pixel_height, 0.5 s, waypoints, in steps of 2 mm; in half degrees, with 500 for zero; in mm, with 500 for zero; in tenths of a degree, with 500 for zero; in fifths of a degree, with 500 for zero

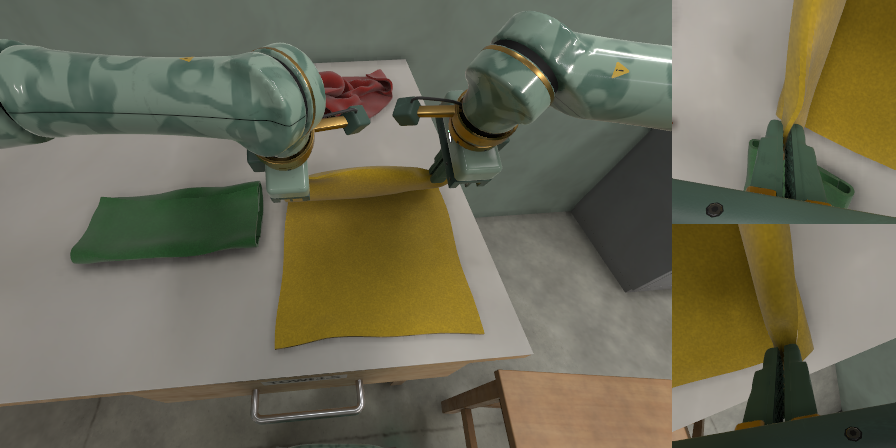R 159 340 341, -3 94 34, -8 -34 94, 3. L -63 337 329, -4 90 44, 8 44 -89, 4. Base. Head 0 54. Camera 1226, 0 81 58, 100 0 0

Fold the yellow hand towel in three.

R436210421515500501498 L297215421520500502498 B500500500 E500501
